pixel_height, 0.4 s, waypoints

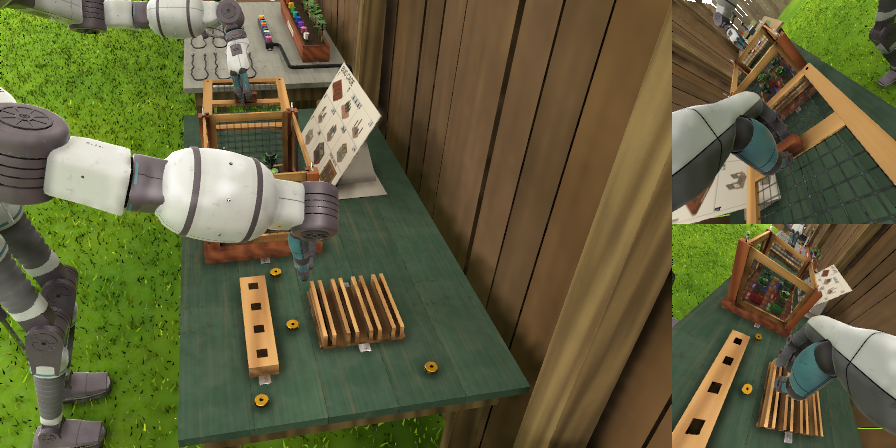R -40 764 924, 0 100 1, -2 -1 100, 18, tips 21 39 153, 34 77 155, 9 77 155. L -271 758 1786, 20 98 4, -20 0 98, 14, tips 21 -41 153, 34 -75 155, 9 -76 154. Base. Camera 939, 2 58 82, 100 -3 0

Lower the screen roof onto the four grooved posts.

R303265176500500500501t500500500m500501500 L244063300499500500486t502478493i498512496m499509496 B500500500
